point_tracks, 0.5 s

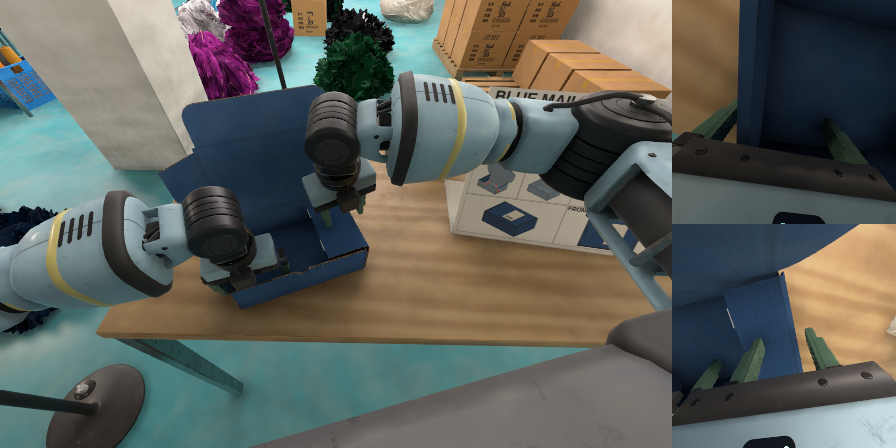R 15 -21 515, 9 47 88, 92 -38 11, 57. L -157 110 507, -2 53 84, 96 -24 17, 110. Base. Head -13 50. Camera 473, 0 -64 -77
0: (337.8, 174.4, 0.410)
1: (324.4, 219.9, 0.511)
2: (360.1, 205.4, 0.520)
10: (235.6, 252.2, 0.406)
11: (287.1, 270.3, 0.518)
12: (220.1, 288.5, 0.496)
base: (0.000, 0.000, 0.000)
head: (-0.228, 0.872)

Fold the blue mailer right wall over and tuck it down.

0: (359.3, 182.5, 0.423)
1: (325.4, 220.7, 0.516)
2: (360.4, 213.1, 0.540)
10: (238.3, 254.6, 0.412)
11: (287.4, 273.0, 0.525)
12: (220.4, 290.3, 0.500)
head: (-0.231, 0.872)
